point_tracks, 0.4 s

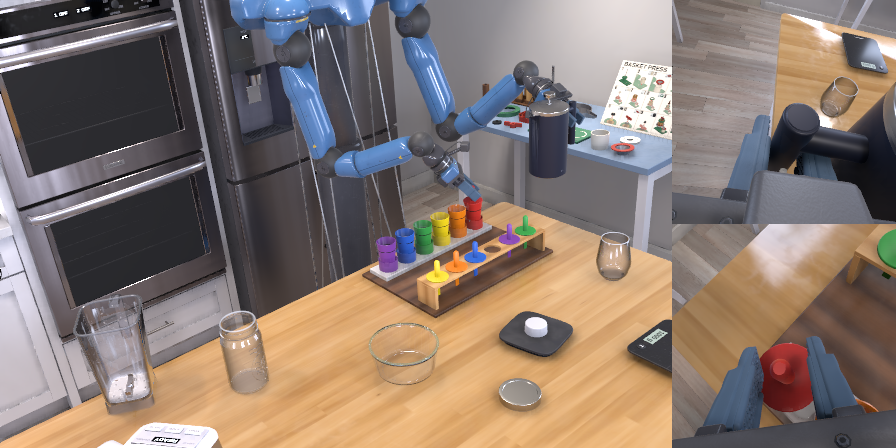R 411 -94 2145, 74 62 26, -6 45 -89, 37. L 689 -300 2080, 51 71 -49, -84 28 -47, 24. Base. Camera 1049, -11 -89 -44
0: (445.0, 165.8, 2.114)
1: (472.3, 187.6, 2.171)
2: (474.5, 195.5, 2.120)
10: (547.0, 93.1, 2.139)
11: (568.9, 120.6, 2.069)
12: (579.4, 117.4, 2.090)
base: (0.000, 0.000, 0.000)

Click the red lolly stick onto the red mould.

0: (444.5, 165.3, 2.114)
1: (471.8, 186.9, 2.173)
2: (474.0, 195.1, 2.119)
10: (546.5, 92.1, 2.139)
11: (571.0, 118.5, 2.075)
12: (575.7, 117.2, 2.084)
